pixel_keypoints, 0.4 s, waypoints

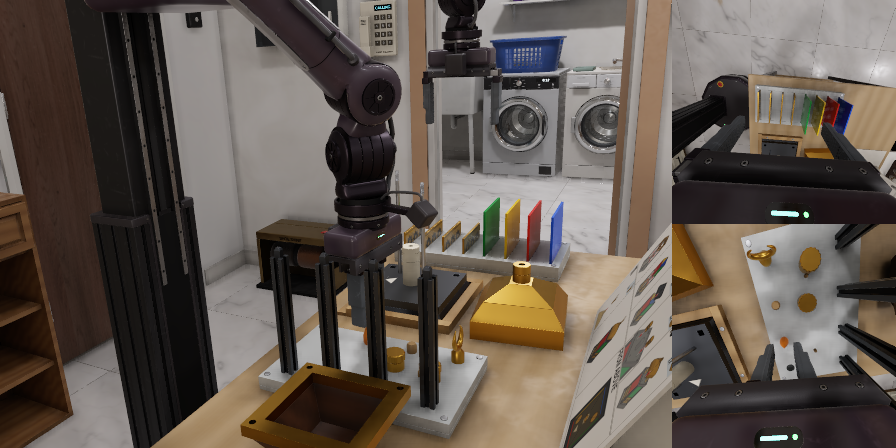R 41 113 776, 6 96 29, -58 27 -77, 27. L 229 -195 1093, 6 95 29, 88 9 -47, 110. Base. Camera 376, -6 -95 -29

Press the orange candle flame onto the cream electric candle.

R527533514541650513523672513 L624238500 B500500500
